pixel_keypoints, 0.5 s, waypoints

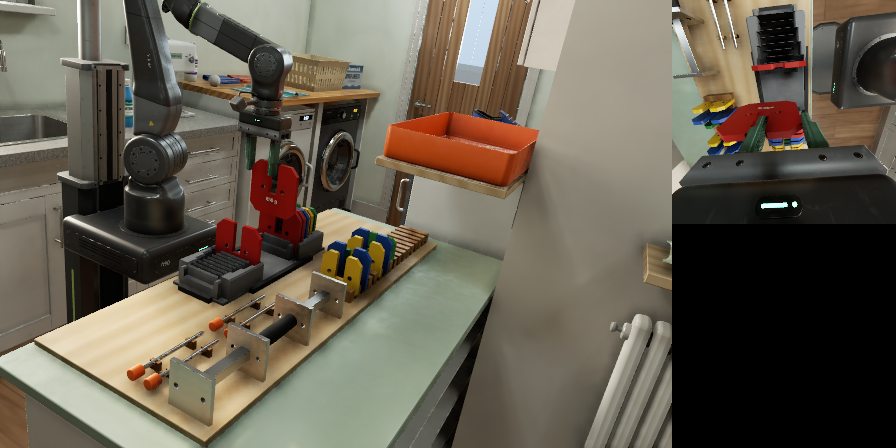R -167 -127 1184, -13 93 35, -86 -28 42, 49. Base. Camera 573, 14 -93 -35

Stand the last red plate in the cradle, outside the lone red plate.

R389345439396435441375425439 B500500500
